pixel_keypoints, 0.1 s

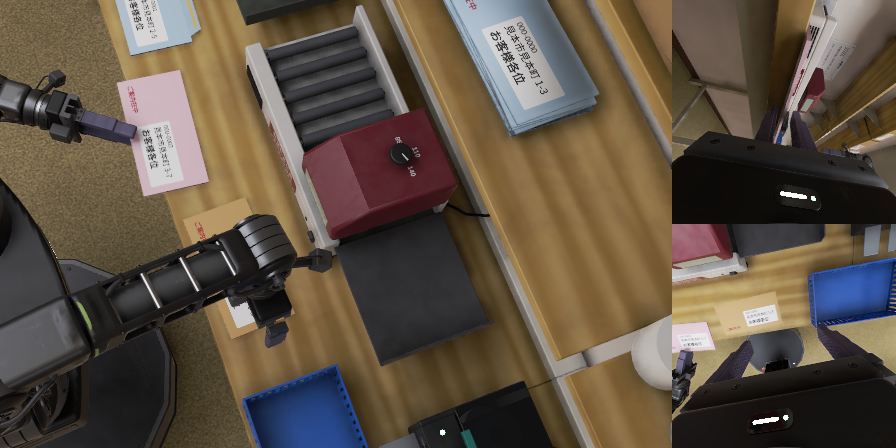R -114 113 1260, -10 32 94, 41 88 -25, 110. L -380 -164 1604, 96 27 1, 10 -32 -94, 24. Camera 2302, 10 -32 -94

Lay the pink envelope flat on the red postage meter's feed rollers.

R423583500 L234339500295359500298373500
